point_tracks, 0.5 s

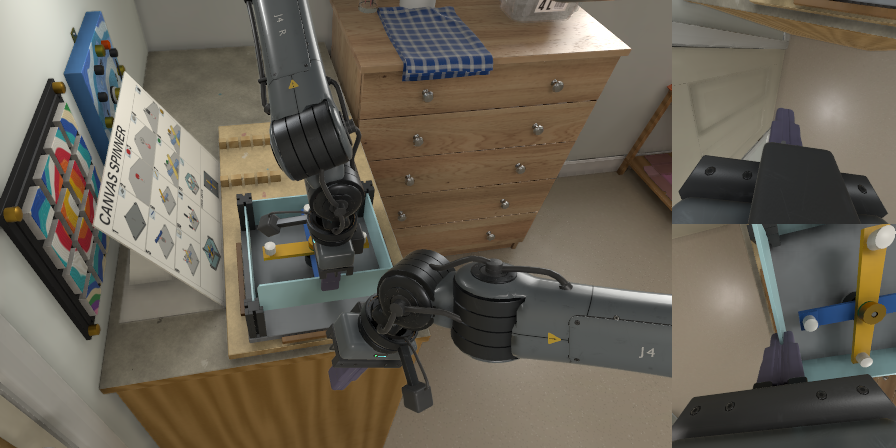R -11 91 747, -4 67 74, -19 -73 65, 3. L 4 207 630, -40 66 64, 89 14 43, 0. Base. Camera 1572, 4 -67 -74
0: (330.4, 230.2, 0.659)
1: (329.5, 285.1, 0.740)
2: (327.0, 273.7, 0.755)
10: (379.2, 330.1, 0.554)
11: (344.8, 375.4, 0.634)
12: (331.6, 375.4, 0.626)
base: (0.000, 0.000, 0.000)

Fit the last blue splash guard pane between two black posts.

0: (329.2, 247.4, 0.687)
1: (328.3, 297.9, 0.769)
2: (326.1, 287.8, 0.782)
10: (379.2, 330.1, 0.554)
11: (344.8, 375.4, 0.634)
12: (331.7, 375.5, 0.626)
